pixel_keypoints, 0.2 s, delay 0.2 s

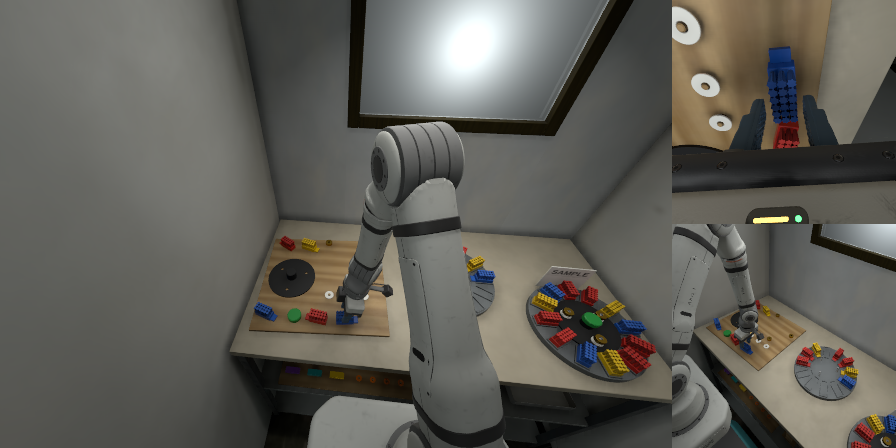R 29 272 806, -20 73 65, 3 67 -74, 37. Base. Camera 807, 0 -74 -67

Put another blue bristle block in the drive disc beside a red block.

R518602516508626506509643523
